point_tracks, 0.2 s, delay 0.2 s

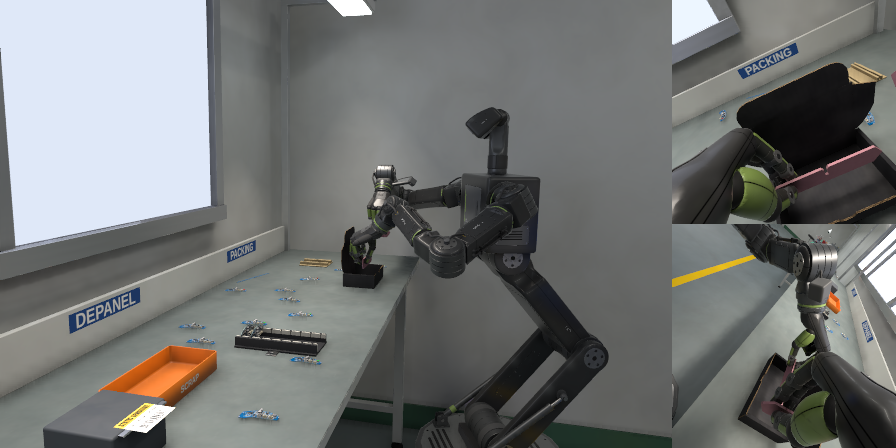R 166 22 1855, -1 99 12, -27 11 -96, 0, tips 15 38 124, 23 51 125, 5 52 124, -11 42 56, -22 42 51. L 89 118 1730, 2 92 39, 98 6 -20, 0, tips 16 -38 124, 24 -51 126, 6 -52 125, -10 -43 56, -22 -42 51. Base. Camera 444, 1 -99 -14
0: (383.1, 195.1, 1.841)
1: (382.8, 228.9, 1.865)
2: (381.7, 229.6, 1.846)
3: (0.015, 0.038, 0.124)
4: (0.023, 0.051, 0.125)
5: (0.005, 0.052, 0.124)
6: (-0.011, 0.042, 0.056)
7: (-0.022, 0.042, 0.051)
10: (362.2, 225.4, 1.683)
11: (365.3, 259.3, 1.728)
12: (359.3, 258.8, 1.732)
13: (0.016, -0.038, 0.124)
14: (0.024, -0.051, 0.126)
15: (0.006, -0.052, 0.125)
16: (-0.010, -0.043, 0.056)
17: (-0.022, -0.042, 0.051)
base: (0.000, 0.000, 0.000)

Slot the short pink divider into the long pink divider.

0: (382.9, 195.0, 1.841)
1: (382.6, 228.8, 1.865)
2: (381.6, 229.5, 1.846)
3: (0.016, 0.050, 0.120)
4: (0.022, 0.045, 0.123)
5: (0.006, 0.047, 0.122)
10: (361.9, 230.0, 1.686)
11: (363.3, 263.7, 1.732)
12: (357.2, 262.9, 1.736)
13: (0.018, -0.051, 0.120)
14: (0.023, -0.044, 0.123)
15: (0.006, -0.046, 0.122)
16: (-0.011, -0.043, 0.056)
